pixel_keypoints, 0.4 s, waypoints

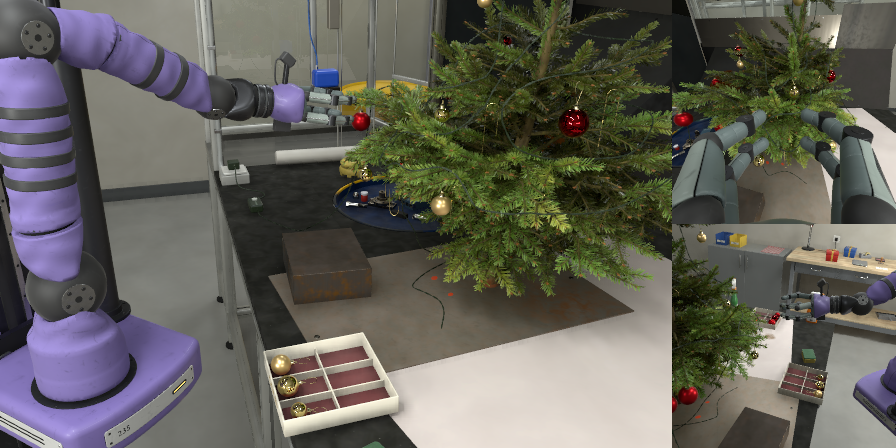R 11 -225 1193, 90 -2 44, 42 34 -84, 38, tips 18 -27 146, 18 27 147, -18 27 147, -18 -27 147. Camera 767, 0 -91 -40

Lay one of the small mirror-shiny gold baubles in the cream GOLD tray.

R513316538562319531576329527t500500500i500500500m500500500r500500500
